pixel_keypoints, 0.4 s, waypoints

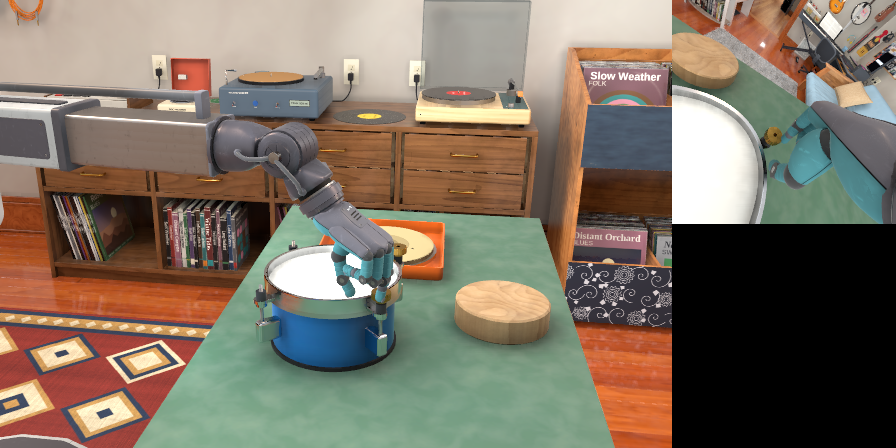R 42 96 1023, -1 94 35, 93 14 -34, 13, tips 15 25 122, 15 70 123, 6 36 86, -9 31 78, -19 32 70. Base. Camera 592, 0 -94 -35

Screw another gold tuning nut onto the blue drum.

R552483498539597497558602499t500500500i501497500m500500499r500500499l501500500 B500500500
